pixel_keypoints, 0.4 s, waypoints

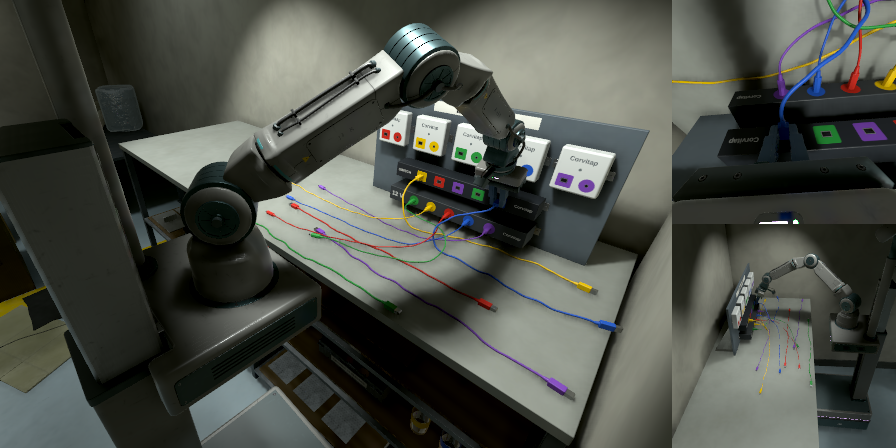R 440 -63 938, 28 63 72, -72 -36 59, 14. Base. Camera 551, 2 -86 -51

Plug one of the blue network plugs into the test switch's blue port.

R662415500668468496650460504 B500500500
